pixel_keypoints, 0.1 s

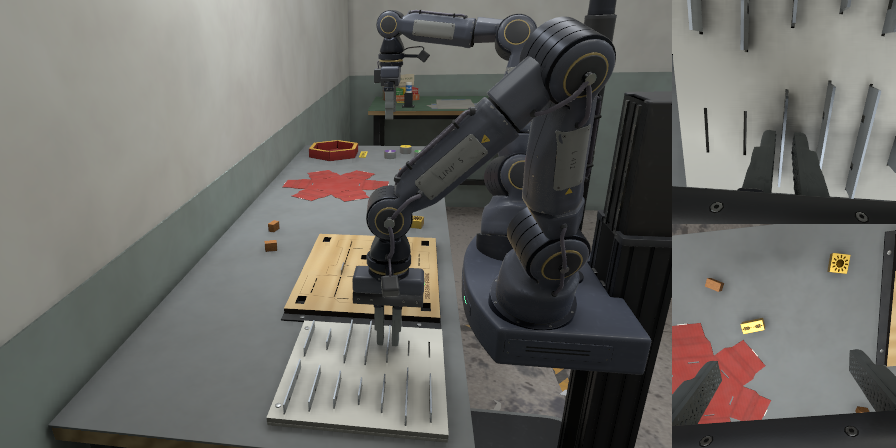R 151 -313 1406, 3 93 37, -17 37 -91, 110. L 87 189 853, 3 93 37, -99 -3 16, 14. Base. Camera 512, -3 -93 -37

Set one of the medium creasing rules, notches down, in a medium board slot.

R554263500555325500552336500 L551571500545665499557667501 B500500500
